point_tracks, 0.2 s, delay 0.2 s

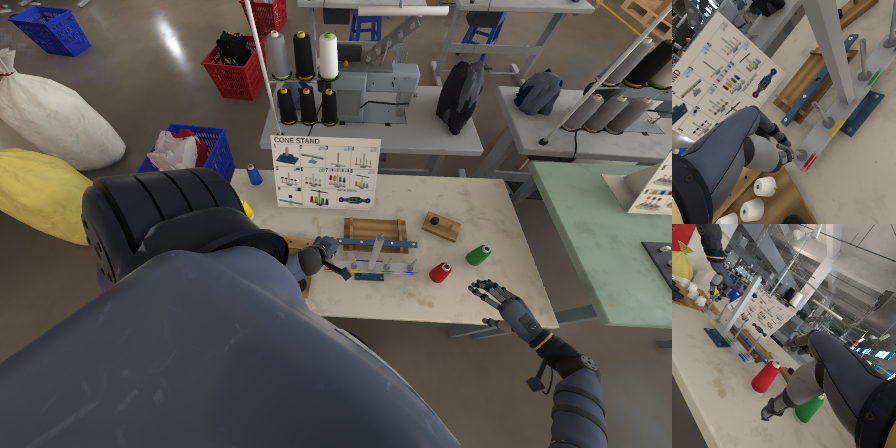R 418 235 698, -34 -3 94, -42 -89 -18, 96, tips 15 -12 123, 21 106 124, 4 106 125, -13 107 122, -28 104 102. L -17 118 833, 0 50 86, -40 79 -46, 0, tips 15 -37 125, 16 -54 126, 7 -46 63, -10 -42 56, -22 -42 51. Base. Head 44 60. Camera 889, 0 -50 -87
0: (523.6, 320.8, 0.585)
1: (485.1, 320.2, 0.708)
2: (472.8, 287.0, 0.687)
3: (0.015, -0.012, 0.123)
4: (0.021, 0.106, 0.124)
5: (0.004, 0.106, 0.125)
6: (-0.013, 0.107, 0.122)
7: (-0.028, 0.104, 0.102)
10: (329.3, 242.1, 0.729)
11: (328.9, 259.6, 0.828)
12: (331.3, 254.6, 0.837)
13: (0.015, -0.037, 0.125)
14: (0.016, -0.054, 0.126)
15: (0.007, -0.046, 0.063)
16: (-0.010, -0.042, 0.056)
17: (-0.022, -0.042, 0.051)
base: (0.000, 0.000, 0.000)
head: (0.769, 1.048)

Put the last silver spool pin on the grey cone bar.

0: (523.6, 320.9, 0.585)
1: (485.1, 320.2, 0.708)
2: (472.8, 287.0, 0.687)
10: (329.1, 243.0, 0.730)
11: (328.8, 260.4, 0.829)
12: (331.1, 255.4, 0.839)
13: (0.017, -0.046, 0.122)
14: (0.017, -0.045, 0.122)
15: (0.007, -0.045, 0.063)
16: (-0.011, -0.042, 0.057)
17: (-0.022, -0.042, 0.050)
head: (0.767, 1.047)
